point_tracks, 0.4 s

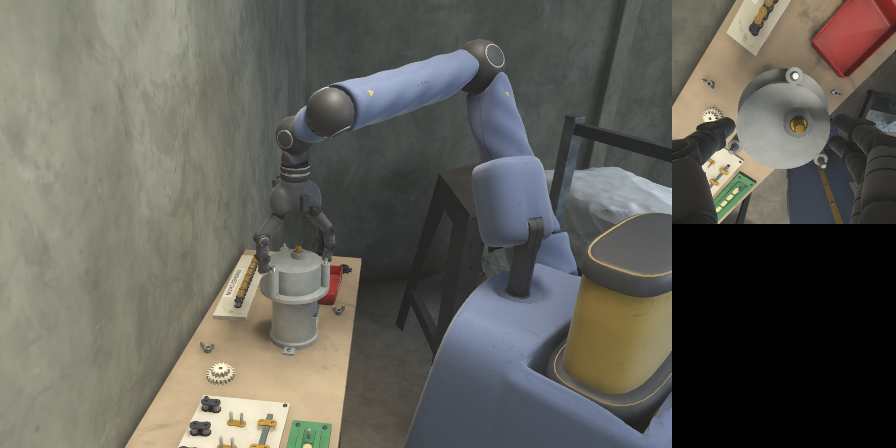R -88 71 1135, -3 92 38, 85 -17 49, 121, tips 0 -73 176, 15 71 178, -15 71 178. Base. Camera 695, 4 -92 -38
0: (294.1, 203.7, 1.089)
1: (263.6, 263.2, 1.100)
2: (322.5, 249.7, 1.170)
3: (0.000, -0.073, 0.176)
4: (0.015, 0.071, 0.178)
5: (-0.015, 0.071, 0.178)
base: (0.000, 0.000, 0.000)

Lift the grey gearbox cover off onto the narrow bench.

0: (294.2, 209.5, 1.094)
1: (263.7, 268.7, 1.105)
2: (322.5, 255.0, 1.174)
